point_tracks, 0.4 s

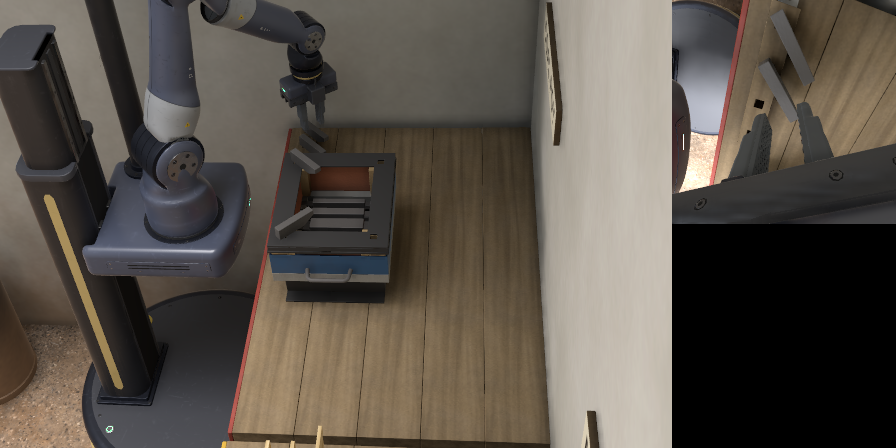R -50 -220 2167, 6 70 71, 87 -38 30, 27. Base. Camera 1465, -8 -71 -69
0: (306.5, 74.0, 2.082)
1: (301.5, 123.4, 2.160)
2: (320.8, 115.6, 2.174)
base: (0.000, 0.000, 0.000)

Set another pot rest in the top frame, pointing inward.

0: (310.5, 72.5, 2.138)
1: (306.3, 121.5, 2.214)
2: (323.0, 112.1, 2.233)
